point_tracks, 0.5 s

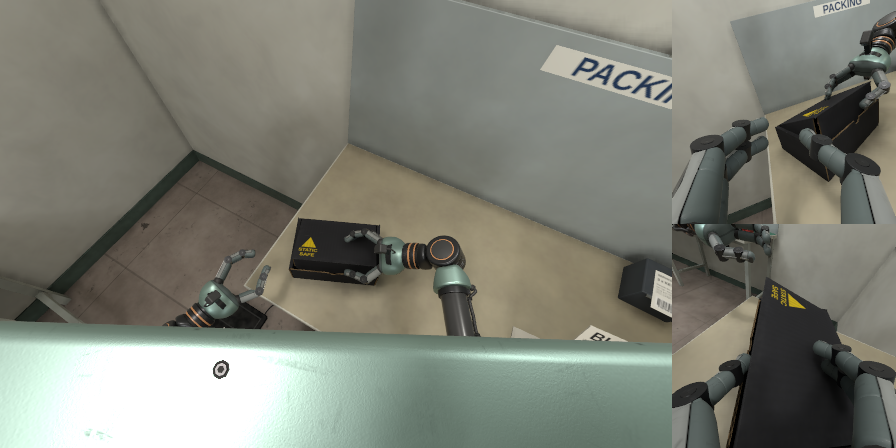R 38 81 735, -83 5 56, 9 -97 23, 71, tips 0 -44 145, 12 40 146, -12 49 146. L -189 94 685, 65 -66 39, 71 70 0, 33, tips 0 26 146, 12 -25 147, -12 -25 147. Base. Head 2 62. Camera 1593, 0 -47 -88
0: (394.0, 254.8, 0.668)
1: (348.5, 272.2, 0.724)
2: (351.4, 237.0, 0.746)
3: (0.000, -0.044, 0.145)
4: (0.012, 0.040, 0.146)
5: (-0.012, 0.049, 0.146)
10: (215.6, 300.5, 0.638)
11: (264.0, 270.1, 0.685)
12: (248.1, 254.5, 0.685)
13: (0.000, 0.026, 0.146)
14: (0.012, -0.025, 0.147)
15: (-0.012, -0.025, 0.147)
base: (0.000, 0.000, 0.000)
head: (0.032, 1.084)

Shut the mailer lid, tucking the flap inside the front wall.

0: (393.6, 253.9, 0.677)
1: (348.4, 274.3, 0.721)
2: (350.9, 243.8, 0.757)
3: (0.000, -0.040, 0.145)
4: (0.012, 0.039, 0.146)
5: (-0.012, 0.041, 0.147)
10: (215.7, 300.1, 0.639)
11: (264.1, 269.8, 0.686)
12: (248.2, 254.2, 0.686)
15: (-0.012, -0.025, 0.146)
